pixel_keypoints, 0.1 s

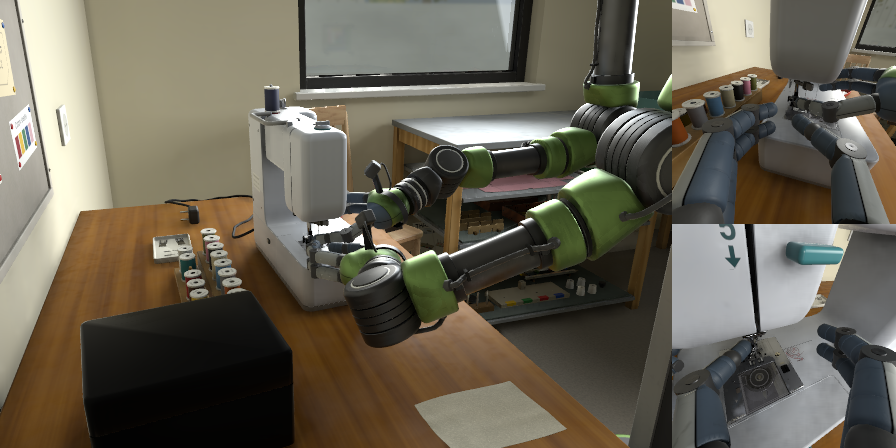R -23 2 967, -95 26 19, 4 -50 86, 73, tips 0 -45 145, 12 44 147, -12 44 146. L -14 42 858, -56 -17 81, 82 -19 53, 16, tips 0 17 145, 12 -16 146, -12 -16 146. Base. Camera 433, 0 -94 -34

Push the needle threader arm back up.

R550473501483523498486481502t500501500i500500500m500500500 L538566500500534502479542499t500500500i500500500m500500500
